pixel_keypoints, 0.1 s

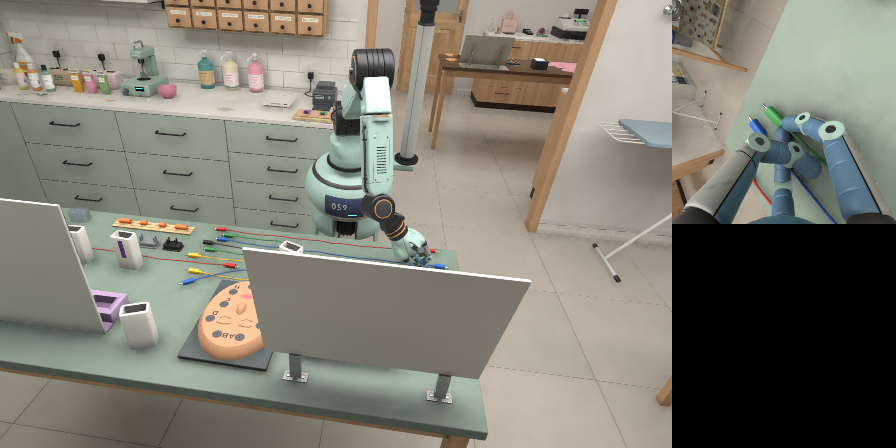R 263 133 1184, 61 71 35, -78 47 42, 14, tips 0 28 102, 8 2 143, -8 2 143. Base. Camera 755, 4 -84 -54

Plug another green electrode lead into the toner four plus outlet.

R568525500594566502588570498t500500500i491501496m509500496 B500500500
